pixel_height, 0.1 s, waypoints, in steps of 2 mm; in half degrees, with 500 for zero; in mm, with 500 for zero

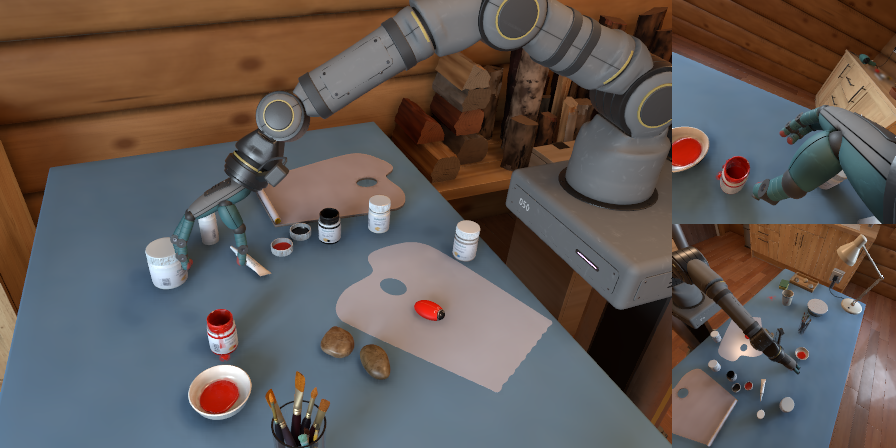R -169 465 579, 3 93 -36, -100 0 -8, 62, tips 13 3 104, 18 77 105, 4 77 105. Camera 1346, 0 57 82, 100 0 0

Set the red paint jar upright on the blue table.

R213257441500499500501t500500500i500500500m500500500
